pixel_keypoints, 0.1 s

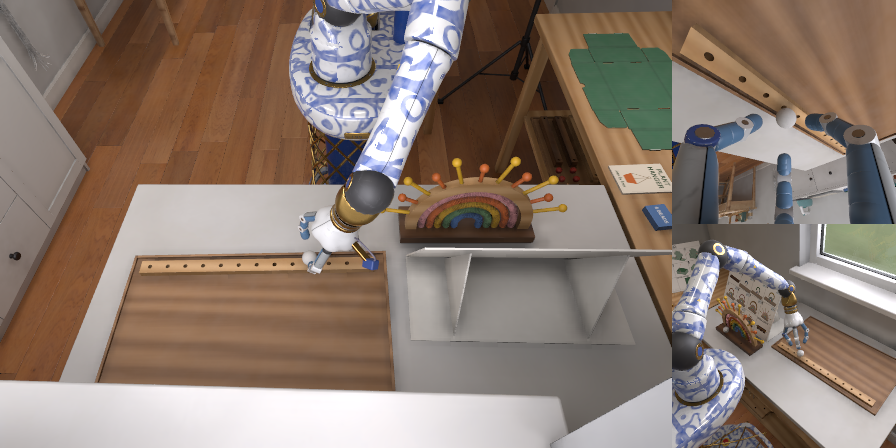R -35 49 891, -34 40 85, -91 7 -40, 56, tips 0 -36 146, 31 18 147, -31 19 146. Base. Camera 836, -4 -59 -81

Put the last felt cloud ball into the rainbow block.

R500503511499535510461541508t500501500i500500500m500500500
